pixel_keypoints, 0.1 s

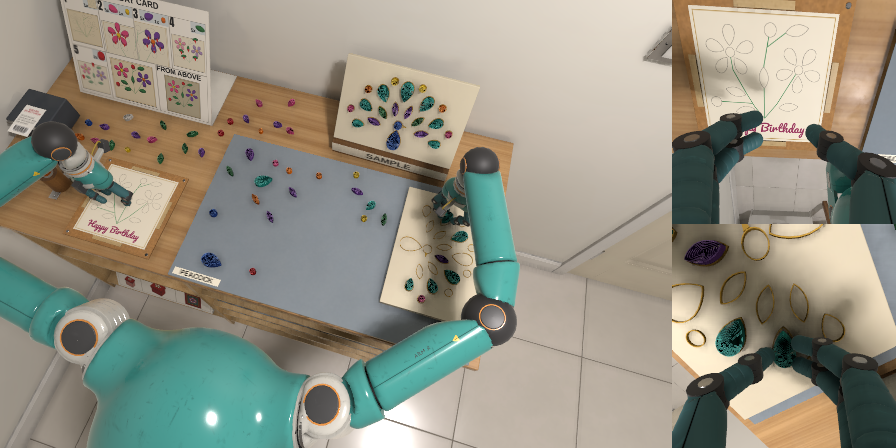R 281 -22 1060, -1 40 91, -69 -66 28, 15, tips 0 -17 146, 12 15 147, -12 15 147. L -522 -61 1006, -1 39 92, 96 27 -11, 40, tips 0 29 145, 12 -28 147, -12 -28 147. Base. Camera 1812, 1 -40 -92

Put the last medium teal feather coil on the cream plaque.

R625453503614490505608483501t500507498i500496499m500495498 L253422500t500500500i500500500m500500500 B500500500
